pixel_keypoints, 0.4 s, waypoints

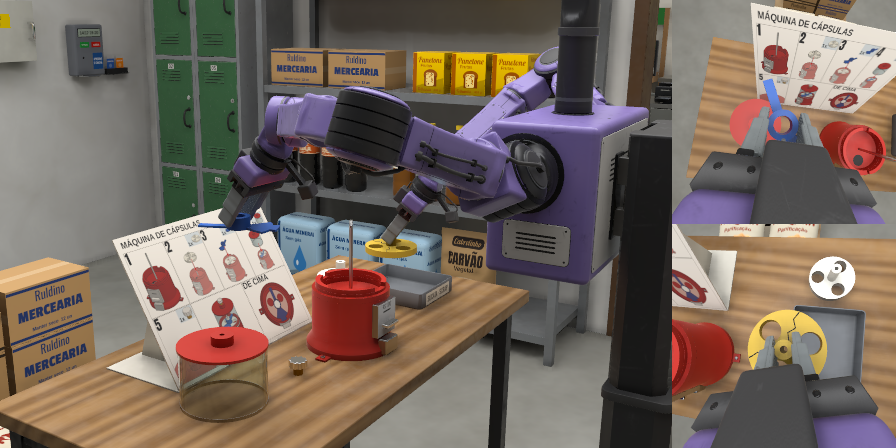R 126 26 1886, -55 75 37, 30 -23 92, 23. L -172 -17 1419, -47 71 53, 58 -20 79, 41. Base. Camera 1420, 0 -97 -25

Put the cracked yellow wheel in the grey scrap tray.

R593491547562548554565544542 L430407500411480497391488503 B500500500
